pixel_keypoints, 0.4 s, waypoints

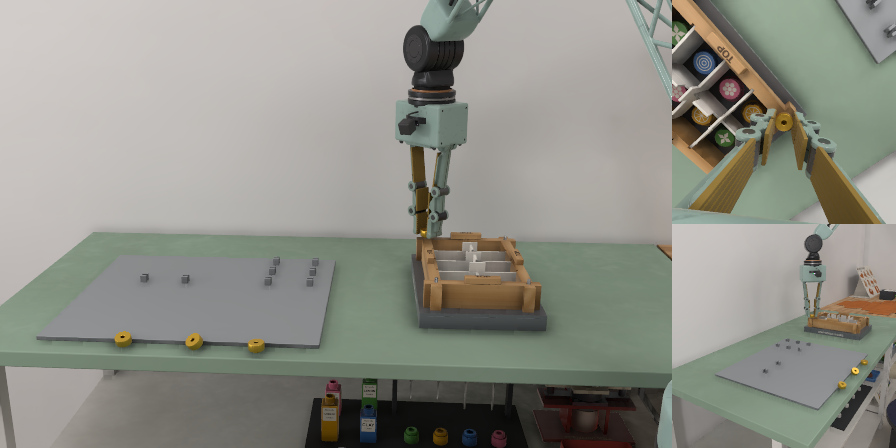R 181 -1 1474, 0 96 29, -62 -22 75, 24. Base. Camera 530, 0 -96 -29

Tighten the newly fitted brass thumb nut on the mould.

R592410499590500504589497495 B500500500
